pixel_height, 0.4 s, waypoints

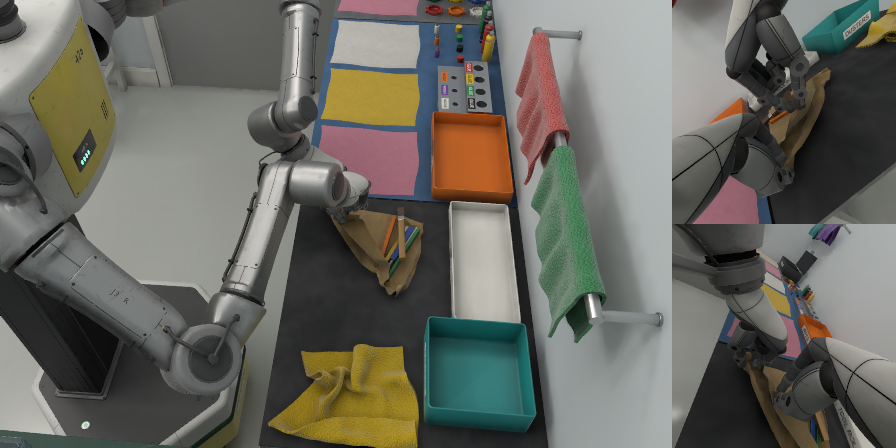R 14 959 825, 1 100 1, 53 -2 85, 0, tips 17 42 133, 18 57 134, 7 49 68, -11 46 60. L -22 1012 899, 2 100 -1, -98 2 18, 0, tips 18 -44 133, 18 -59 134, 7 -49 68, -11 -46 60. Base. Camera 1036, 0 77 64, 100 0 0

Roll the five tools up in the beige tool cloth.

R332221070500509500501t501516494i502486494m500500500r500500500 L326205025500500500501t501489496i502511496m500500500r500500500 B500500500
